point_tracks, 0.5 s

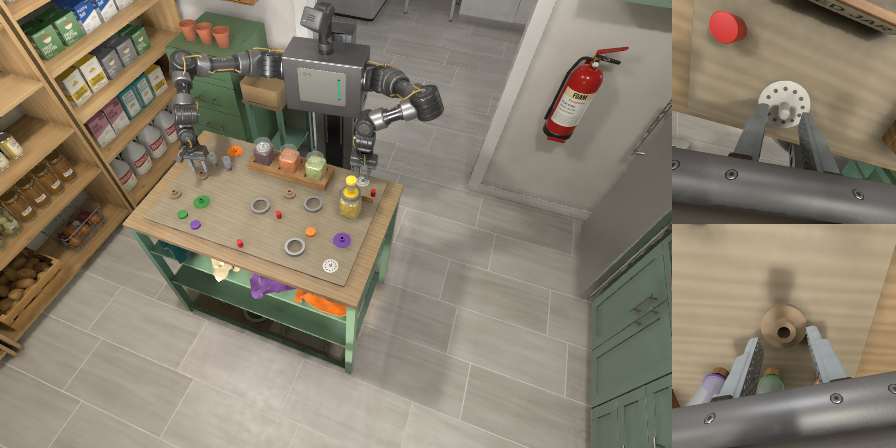R -601 -247 1779, 1 60 80, -99 -10 8, 46. L 118 -211 1760, 1 59 81, -96 -21 17, 32. Base. Camera 1341, -1 -59 -80
0: (190.8, 146.9, 1.682)
1: (206.0, 167.8, 1.776)
2: (191.7, 166.5, 1.782)
10: (363.4, 154.8, 1.663)
11: (356.3, 173.6, 1.764)
12: (367.9, 175.9, 1.755)
base: (0.000, 0.000, 0.000)

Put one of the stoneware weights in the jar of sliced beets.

0: (190.8, 146.9, 1.682)
1: (206.1, 167.9, 1.776)
2: (191.7, 166.6, 1.781)
10: (363.2, 157.5, 1.675)
11: (356.1, 176.1, 1.776)
12: (367.7, 178.4, 1.767)
